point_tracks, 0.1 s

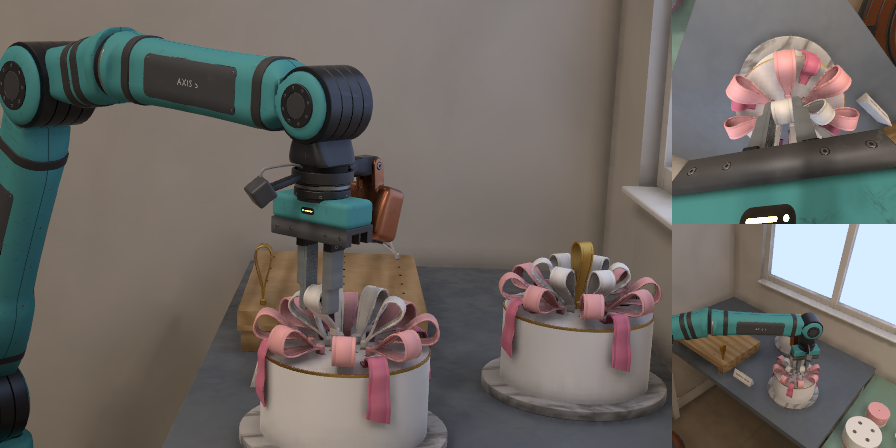R -19 87 1276, -3 98 20, -77 -15 62, 22. Base. Camera 521, 3 -98 -20
0: (321.1, 195.3, 1.252)
1: (332.4, 302.6, 1.263)
2: (304.2, 295.6, 1.289)
base: (0.000, 0.000, 0.000)

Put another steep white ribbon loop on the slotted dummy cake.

0: (321.2, 209.1, 1.255)
1: (331.2, 315.7, 1.267)
2: (305.5, 309.0, 1.291)
